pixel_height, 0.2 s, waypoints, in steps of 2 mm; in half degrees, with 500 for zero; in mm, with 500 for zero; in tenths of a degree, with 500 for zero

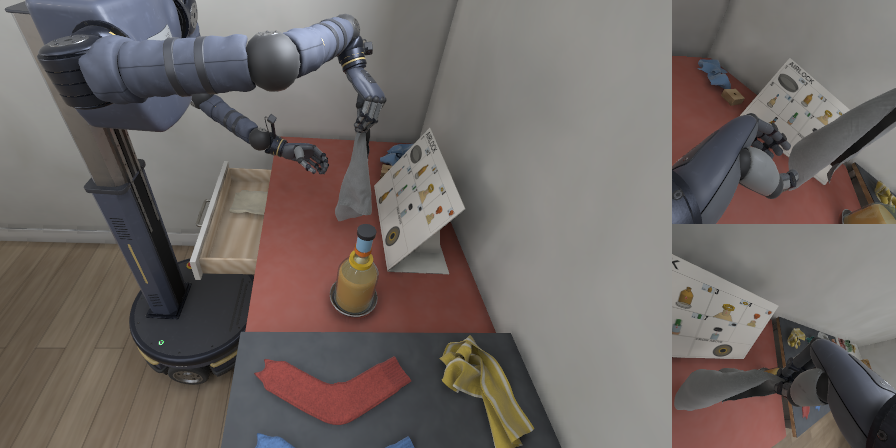R 105 424 816, -14 97 -20, 81 0 -58, 0, tips 15 43 124, 22 51 126, 4 48 126, -13 47 121, -27 49 109. L -2 641 933, 59 26 -77, -80 0 -61, 29, tips 15 -24 124, 21 -69 125, 4 -69 125, -13 -69 122, -28 -71 109. Base. Camera 1572, 6 69 72, 100 -8 0

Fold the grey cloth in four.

R362125574500501500500t502515494i497488496m501496498r500500500l500500500 L318167465500497500496t500497500i500501500m500501500r500503500l501503500 B500500500
